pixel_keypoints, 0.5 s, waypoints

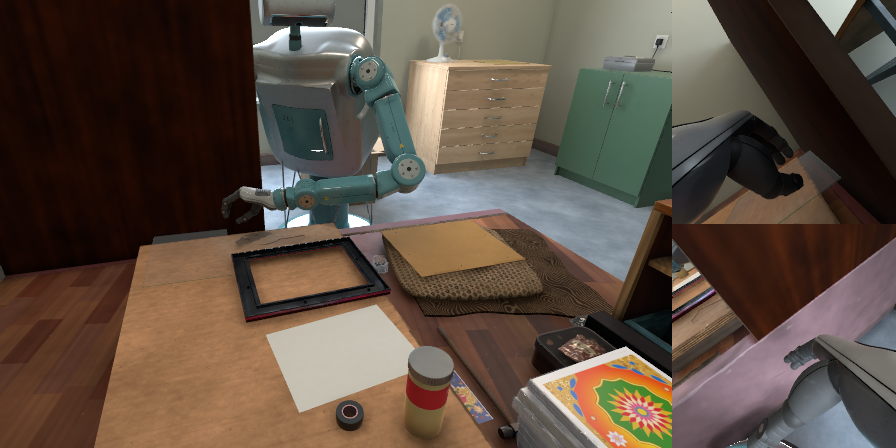R -259 -38 1412, 81 59 7, -46 70 -54, 96, tips 15 -12 123, 21 106 124, 4 106 125. L -290 -24 1154, -68 62 39, 73 53 43, 24, tips 15 -27 125, 21 -66 126, 4 -66 125. Camera 616, 2 -90 -44

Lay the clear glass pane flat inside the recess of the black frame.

L422462531403505533390493533t500500500i500500500m500500500
